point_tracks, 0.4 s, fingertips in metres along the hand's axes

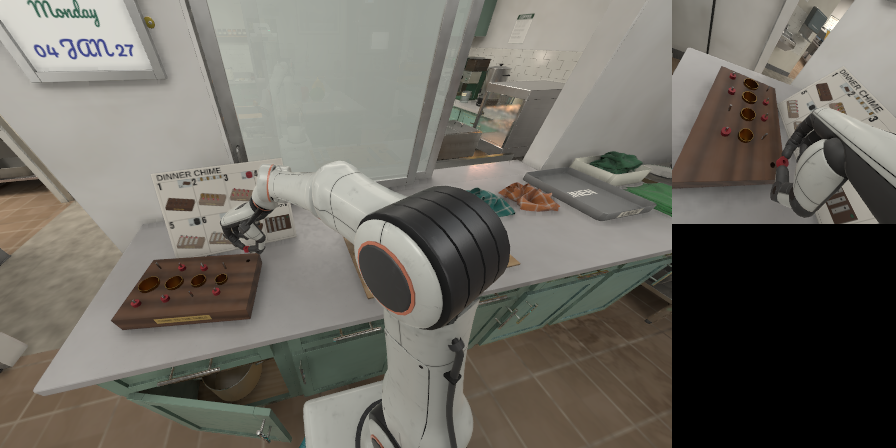R -279 82 711, -2 77 64, -93 -25 28, 5, tips 24 47 154, 26 82 157, 9 63 93, -14 59 83, -31 58 75. Base. Camera 1563, 0 -77 -64
0: (237.5, 219.3, 0.635)
1: (250.3, 249.9, 0.708)
2: (244.0, 247.7, 0.715)
3 thumb: (0.024, 0.047, 0.154)
4 index: (0.026, 0.082, 0.157)
5 middle: (0.009, 0.063, 0.093)
6 ring: (-0.014, 0.059, 0.083)
7 little: (-0.031, 0.058, 0.075)
base: (0.000, 0.000, 0.000)

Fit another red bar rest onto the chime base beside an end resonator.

0: (211.2, 228.8, 0.641)
1: (225.7, 257.8, 0.715)
2: (220.6, 255.9, 0.721)
3 thumb: (0.024, 0.049, 0.153)
4 index: (0.026, 0.079, 0.155)
5 middle: (0.009, 0.063, 0.094)
7 little: (-0.030, 0.058, 0.076)
